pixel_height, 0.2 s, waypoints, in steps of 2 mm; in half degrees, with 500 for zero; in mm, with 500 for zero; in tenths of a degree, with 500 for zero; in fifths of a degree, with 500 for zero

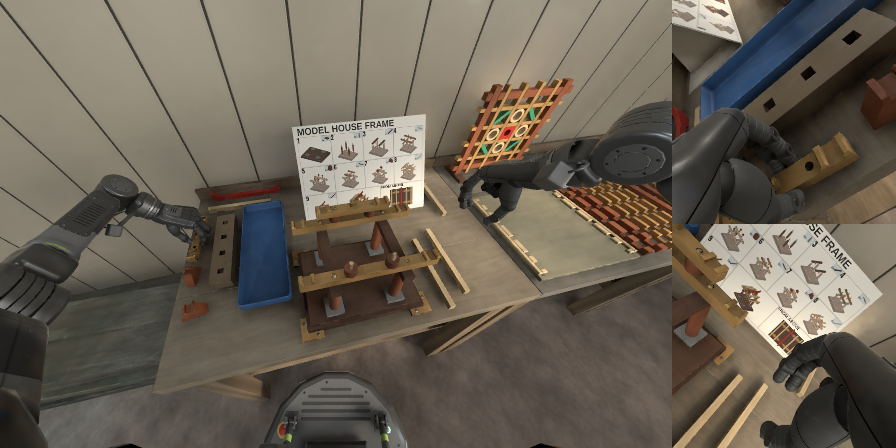R 291 327 323, 0 100 -1, -42 0 91, 38, tips 15 20 125, 24 74 125, 6 73 126, -10 40 66, -21 39 59. L -428 554 417, 0 100 0, -98 0 -21, 19, tips 15 -28 125, 24 -61 126, 6 -62 125, -10 -40 65, -21 -39 59. Base. Head 0 45. Camera 1349, 0 75 66, 100 0 0

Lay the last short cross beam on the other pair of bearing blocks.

R477209511500500500500t500500500i500499500m500499500r500500500l500500500 L196239398500500500484t501485496i499506498m500505498r500500498l501500497 B500500500 E500499
